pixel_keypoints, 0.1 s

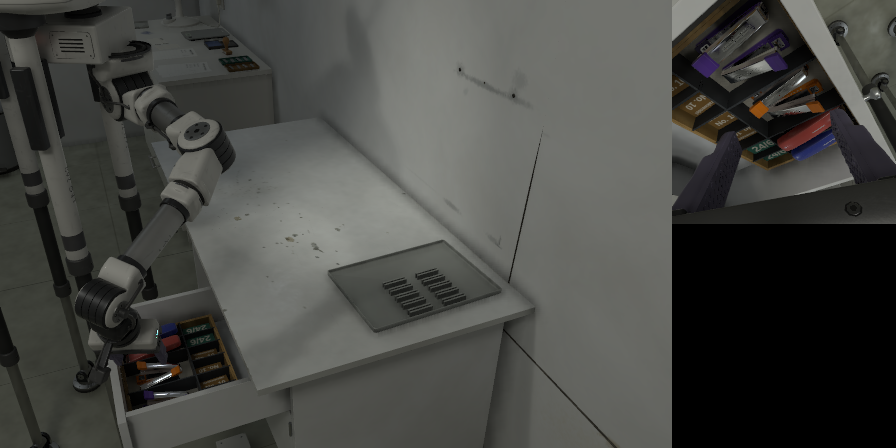R -366 251 1166, 1 56 83, -100 2 -1, 72. Base. Camera 942, 0 -86 -50

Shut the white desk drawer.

R260660500306705490276693507 B500500500
